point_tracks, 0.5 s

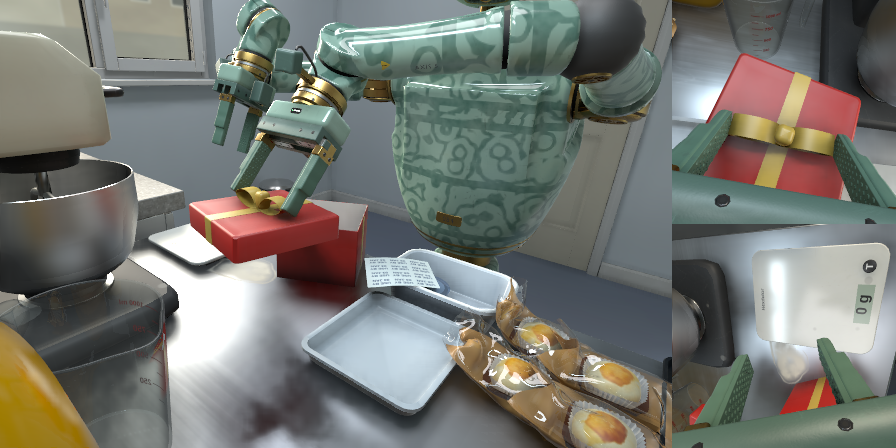R -188 -148 716, -29 95 9, 39 3 92, 60. L -87 -37 488, -47 87 -16, -73 -28 63, 92. Camera 327, 3 -93 -37
0: (249.1, 75.8, 0.705)
1: (216.4, 136.2, 0.679)
2: (244.4, 146.0, 0.752)
10: (311.1, 112.9, 0.507)
11: (238.4, 183.4, 0.523)
12: (294.4, 204.6, 0.453)

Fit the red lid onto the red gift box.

0: (249.1, 75.8, 0.705)
1: (216.4, 136.1, 0.679)
2: (244.3, 145.9, 0.752)
10: (346.6, 114.2, 0.546)
11: (279.6, 173.4, 0.590)
12: (308.4, 193.4, 0.498)
